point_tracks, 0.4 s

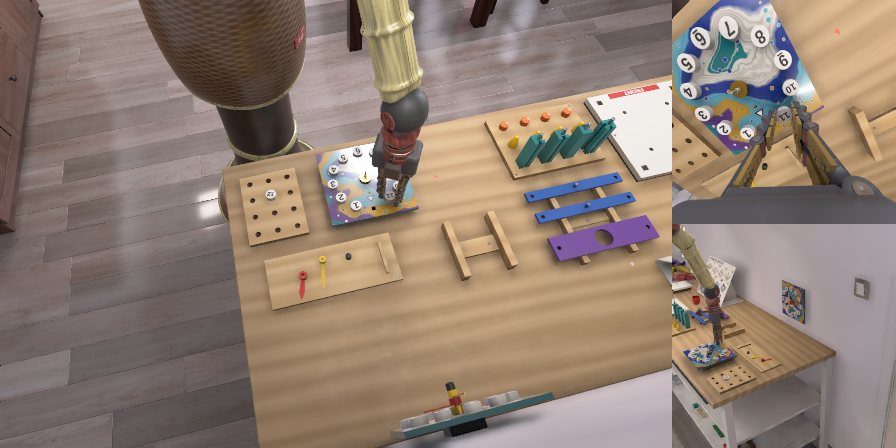R 126 -72 949, 3 45 89, 96 25 -16, 24. Base. Camera 884, -3 -45 -89
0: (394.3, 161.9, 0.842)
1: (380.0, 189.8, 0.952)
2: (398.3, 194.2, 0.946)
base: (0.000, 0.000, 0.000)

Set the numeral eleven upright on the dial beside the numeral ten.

0: (394.8, 162.3, 0.843)
1: (382.1, 190.5, 0.953)
2: (397.0, 194.1, 0.948)
